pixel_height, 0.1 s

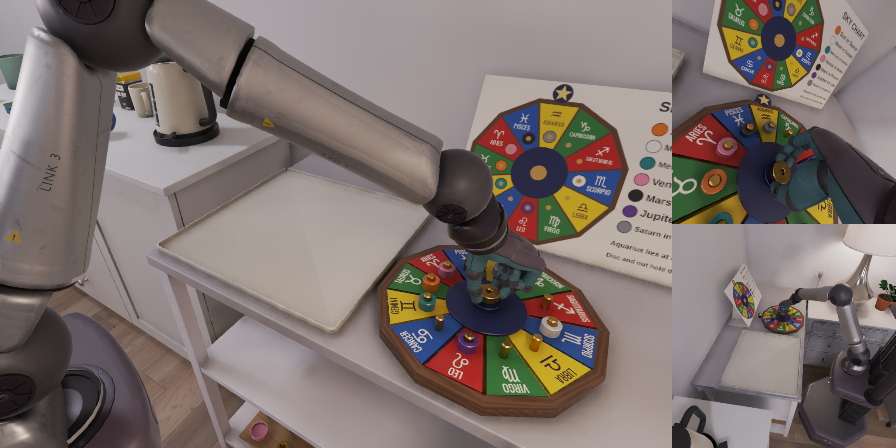R 212 404 427, -2 100 0, 91 1 41, 25, tips 15 27 124, 24 67 126, 7 68 125, -10 42 58, -22 41 52. Base. Camera 462, -1 55 84, 100 3 0

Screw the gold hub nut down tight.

R487290058499562499485t502506498i499495499m500496499r500500500l500500500 B500500500
